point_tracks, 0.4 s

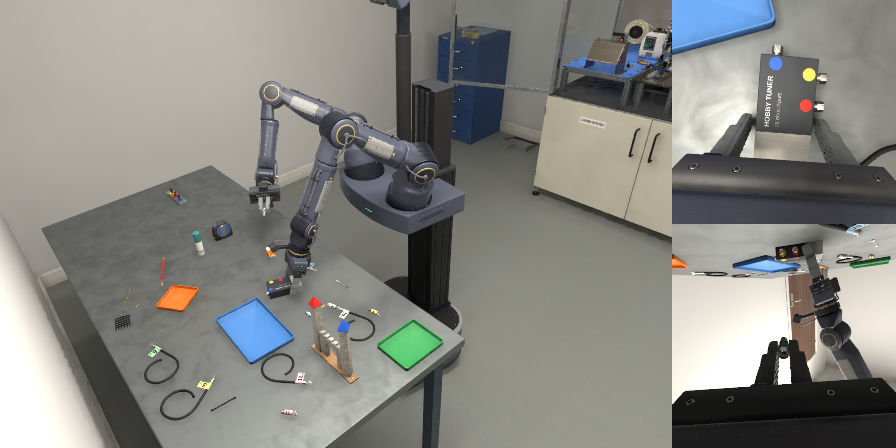R -255 -52 1762, 10 61 -78, 99 -11 4, 12. L -150 197 1639, -23 86 45, -29 -50 82, 76. Base. Camera 1070, -8 -83 -55
0: (263.8, 189.4, 1.856)
1: (258.9, 208.8, 1.762)
2: (267.8, 207.9, 1.763)
10: (296.7, 252.2, 1.585)
11: (286.6, 274.1, 1.678)
12: (292.8, 291.5, 1.600)
base: (0.000, 0.000, 0.000)

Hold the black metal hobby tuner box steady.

0: (263.8, 189.4, 1.856)
1: (260.5, 208.6, 1.762)
2: (266.1, 208.0, 1.762)
10: (296.8, 252.8, 1.586)
11: (287.9, 278.1, 1.663)
12: (291.4, 288.3, 1.617)
